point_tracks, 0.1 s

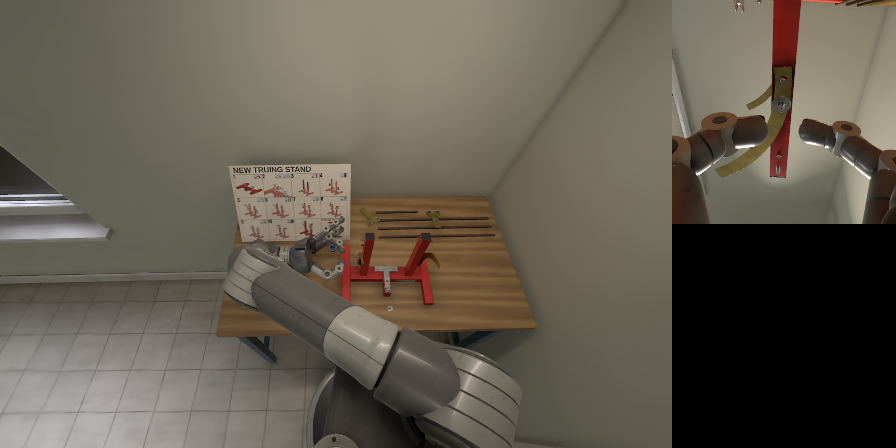R 26 105 931, 100 2 -1, 2 -83 55, 24, tips 0 -25 158, 30 124 158, 0 23 160, -30 123 158. Base. Camera 981, 0 -55 -83
0: (305.9, 254.9, 0.931)
1: (343.0, 261.8, 0.918)
2: (343.1, 249.5, 0.943)
3: (0.000, -0.025, 0.158)
4: (0.030, 0.124, 0.158)
5: (0.000, 0.023, 0.160)
6: (-0.030, 0.123, 0.158)
base: (0.000, 0.000, 0.000)

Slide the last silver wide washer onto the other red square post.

0: (305.5, 254.9, 0.931)
1: (342.6, 261.7, 0.918)
2: (342.6, 249.4, 0.943)
3: (0.000, -0.026, 0.158)
4: (0.030, 0.125, 0.156)
6: (-0.030, 0.124, 0.157)
